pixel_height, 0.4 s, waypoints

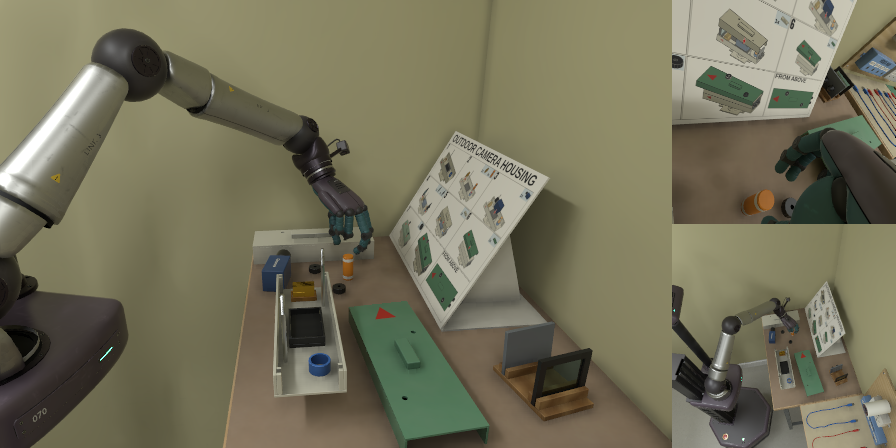R 23 373 877, 0 100 0, 75 0 -66, 44, tips 15 17 124, 24 76 125, 6 76 125, -10 40 66, -21 39 59. Base. Camera 455, 0 35 93, 100 0 0

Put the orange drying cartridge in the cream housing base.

R347249066500500500491t500504500i500496500m500495500r500500500l500500500 B500500500
